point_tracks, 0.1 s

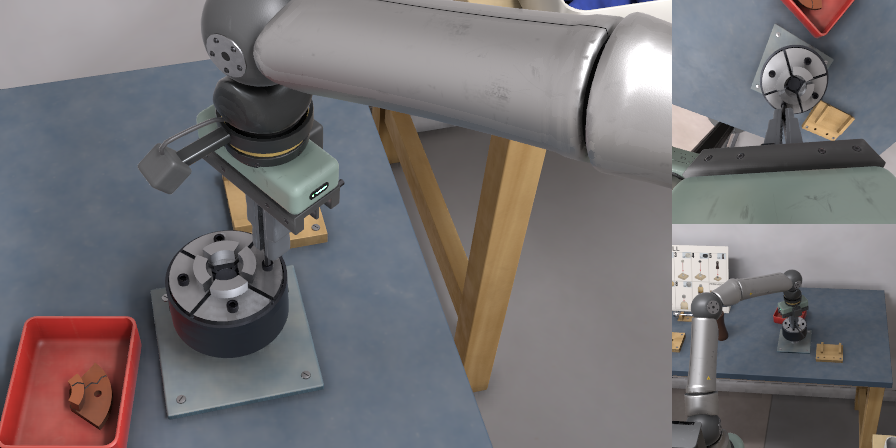R -54 12 812, -2 63 78, -70 -56 44, 5. Camera 768, 1 -64 -77
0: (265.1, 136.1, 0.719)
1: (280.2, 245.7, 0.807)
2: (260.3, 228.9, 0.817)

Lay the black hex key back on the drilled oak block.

0: (264.7, 125.3, 0.714)
1: (278.5, 235.0, 0.802)
2: (261.1, 222.1, 0.811)
